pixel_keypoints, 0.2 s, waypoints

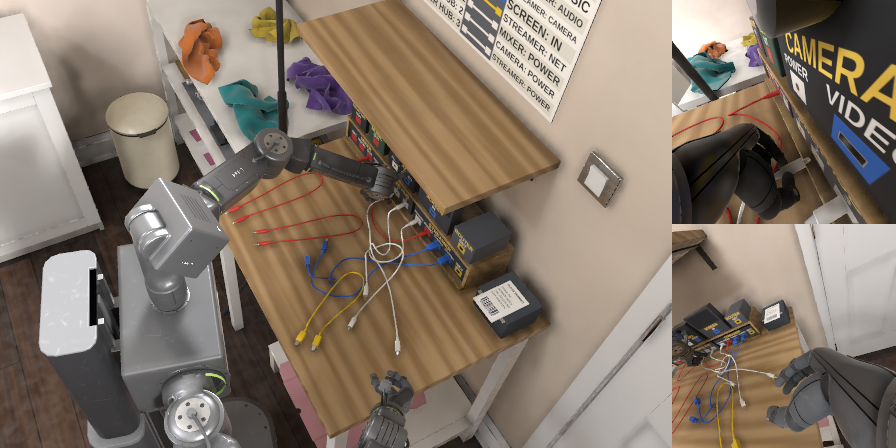R 94 309 1297, -42 -34 84, 87 11 48, 23, tips 12 22 105, 20 57 105, 5 57 106, -8 34 56, -18 33 50. L 135 -69 1810, 38 54 75, 53 54 -66, 2, tips 15 -28 90, 16 -47 92, 5 -38 53, -9 -36 47, -18 -35 43. Base. Camera 1395, 4 -62 -78

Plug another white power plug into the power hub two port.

R576779500537727501553727499t500500500i500499500r500500500l500500500 L533422501550463502547459499t500493497i501507496m500500500r500500500l501501501 B500500500
